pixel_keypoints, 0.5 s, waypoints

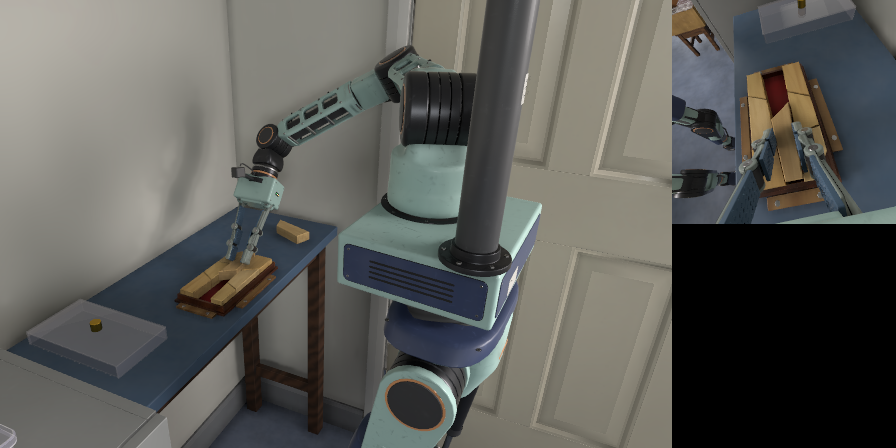R -220 66 1195, -26 94 -21, -92 -18 34, 26. Base. Camera 625, 2 -91 -42

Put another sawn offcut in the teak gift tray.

R420470504411545505398540502
